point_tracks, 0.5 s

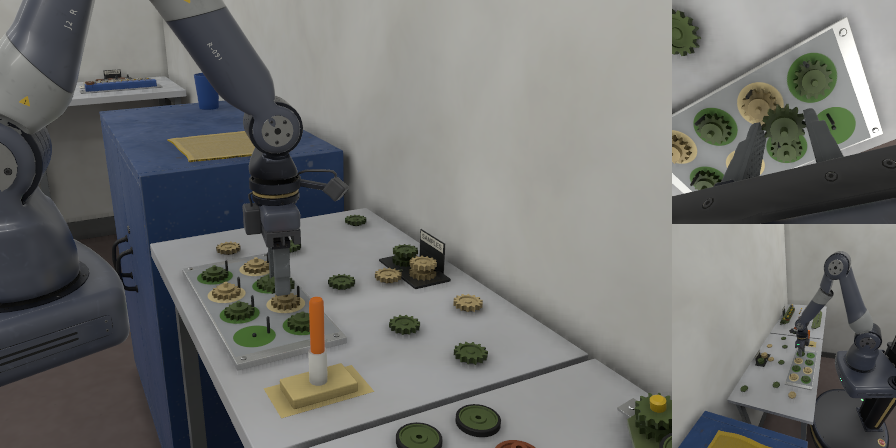R -81 78 944, 1 93 36, 24 35 -91, 42. Base. Camera 1275, -1 -93 -36
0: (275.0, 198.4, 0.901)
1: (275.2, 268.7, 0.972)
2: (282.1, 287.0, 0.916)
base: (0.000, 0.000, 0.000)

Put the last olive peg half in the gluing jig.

0: (246.2, 222.6, 0.845)
1: (249.7, 296.8, 0.912)
2: (252.8, 314.8, 0.864)
